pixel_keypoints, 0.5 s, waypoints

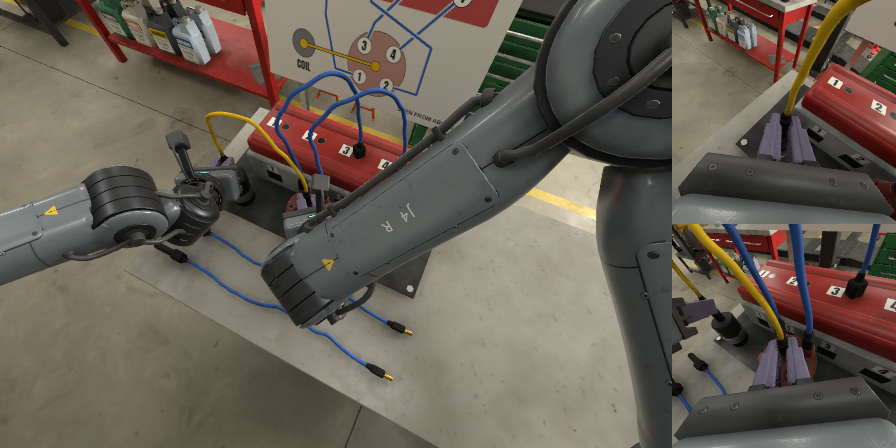R -54 -44 565, -20 -50 84, 97 -21 11, 14. L -226 -119 601, -6 -51 86, 100 -6 3, 14. Base. Head -10 64. Camera 637, 0 -44 -90

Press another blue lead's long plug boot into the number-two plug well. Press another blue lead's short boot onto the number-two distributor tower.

R480513499458469498484460501 L370448501401411501376412500 B500500500 E499500
